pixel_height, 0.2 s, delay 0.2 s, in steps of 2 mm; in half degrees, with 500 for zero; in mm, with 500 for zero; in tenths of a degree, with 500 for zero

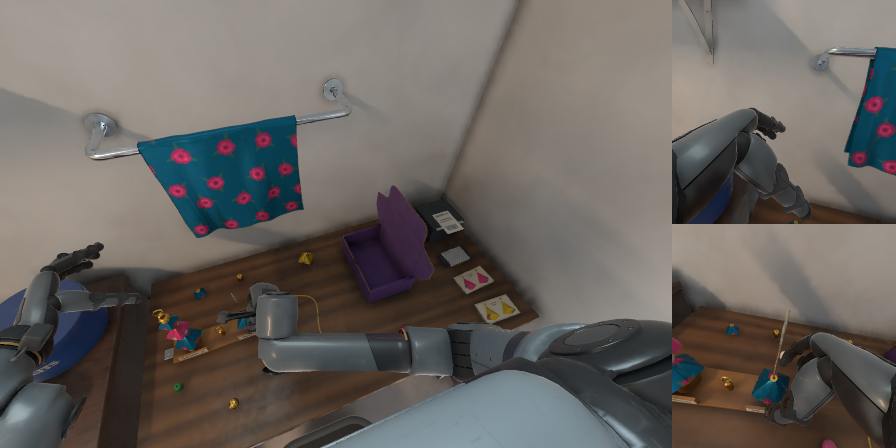R -208 652 275, -39 91 -14, -11 11 99, 38, tips 17 9 123, 27 83 125, 6 44 74, -13 40 66. L -398 417 247, 32 62 71, 73 32 -61, 96, tips 17 13 122, 29 -106 123, 6 -107 125, -18 -107 121. Base. Camera 1492, 0 75 66, 100 0 0

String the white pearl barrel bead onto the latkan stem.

R264302431499498501499t500501500i500500500m500500499r500500499 L111274538i500500500m500500500r500500500 B500500500
